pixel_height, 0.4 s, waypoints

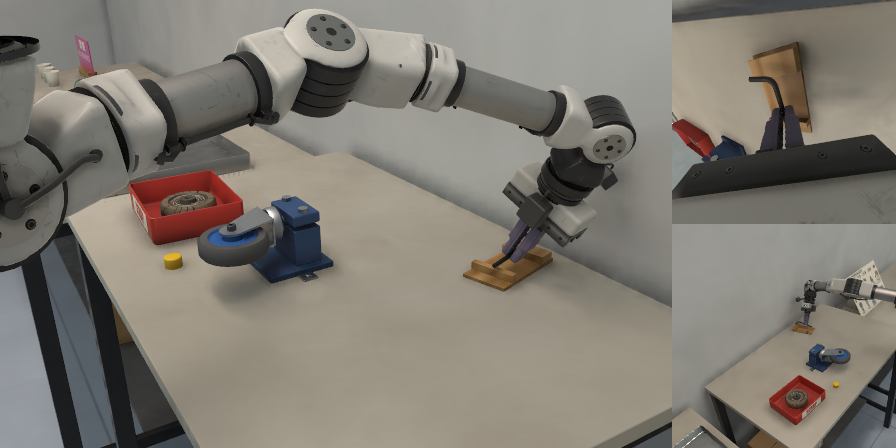R 239 432 909, -33 87 36, 60 49 -63, 5. Base. Camera 473, -1 39 92, 100 4 0

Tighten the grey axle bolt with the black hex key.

R514260024500500500495 B500500500
